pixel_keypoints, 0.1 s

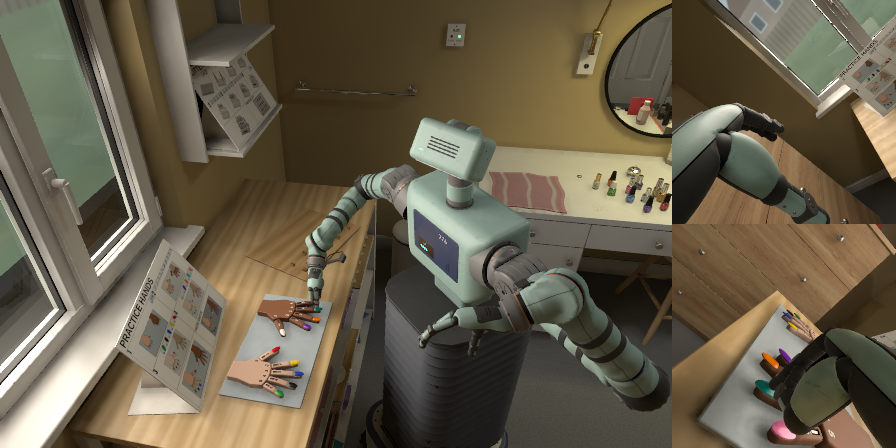R -60 255 1577, 4 95 30, -26 30 -92, 0, tips 17 37 67, 14 43 105, 5 37 63. L 196 212 870, -39 76 51, 92 30 26, 81, tips 13 10 103, 18 -89 104, 3 -90 105. Base. Camera 1930, -3 -82 -58

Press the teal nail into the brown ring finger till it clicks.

R477561493480611494478616494t500500500i500497500m500500500 L647609500634690500584670500t500500500i500500500 B500500500
